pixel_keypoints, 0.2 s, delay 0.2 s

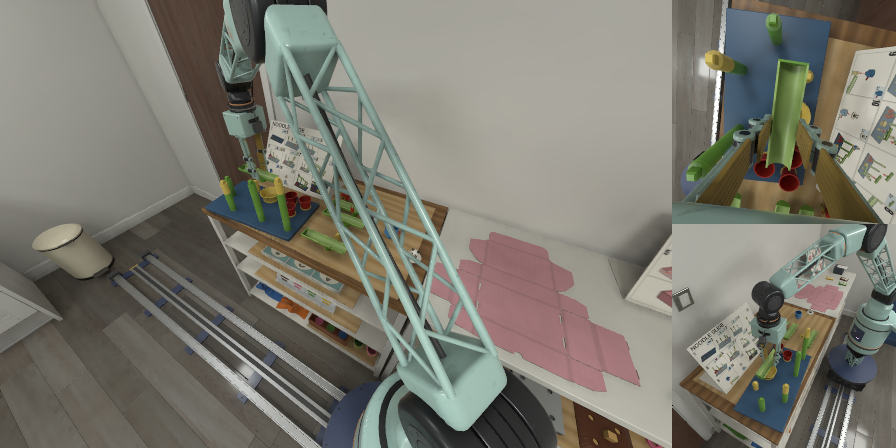R -323 -225 945, 1 74 68, 46 -61 65, 42. Base. Head -20 43. Camera 666, 0 -73 -68

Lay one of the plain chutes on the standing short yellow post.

R399371518403415522411408513 B500500500
